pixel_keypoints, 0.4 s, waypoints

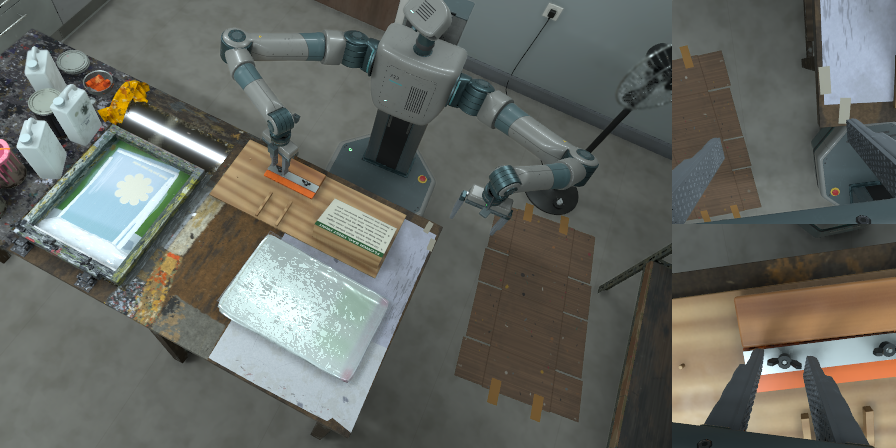R -203 -207 1803, -11 45 88, 73 64 -24, 42. L 448 -5 1631, -10 45 89, -91 -39 9, 128. Base. Camera 1579, 11 -45 -88

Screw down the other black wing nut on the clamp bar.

R444384500434415493451412507 L648470500614483500656509500 B500500500
